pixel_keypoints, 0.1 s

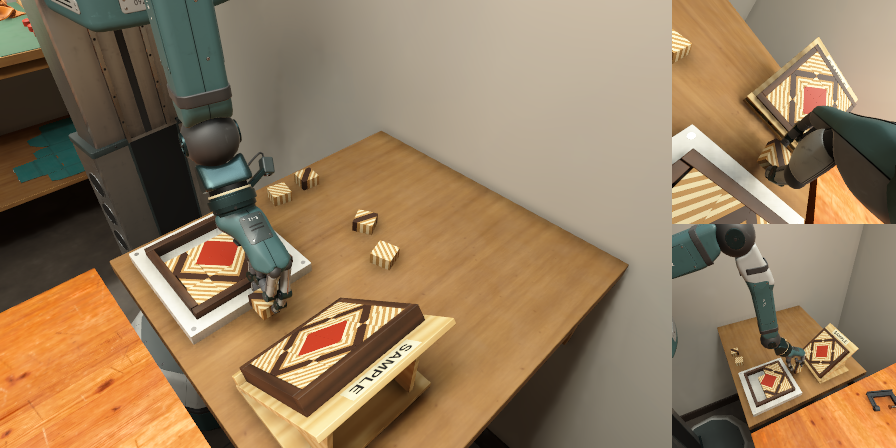R -102 104 668, -10 80 60, 65 51 -57, 20, tips 15 22 124, 15 71 125, 7 44 65. Base. Camera 575, 0 -75 -67

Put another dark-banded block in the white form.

R418459536415549527424563540t500506499i500494499m500500500 B500500500
